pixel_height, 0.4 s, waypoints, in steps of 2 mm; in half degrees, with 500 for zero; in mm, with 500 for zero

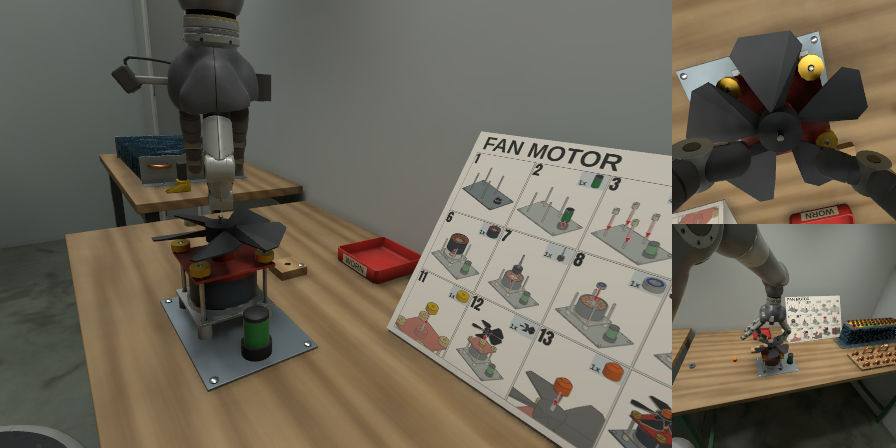R -143 139 477, -1 100 3, -31 -3 95, 43, tips 0 -35 158, 30 124 157, 0 32 160, -30 125 157. Camera 1111, 2 33 94, 100 -5 0

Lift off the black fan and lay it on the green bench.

R219201482501507500501t500500500i500501498m500501500r500500499
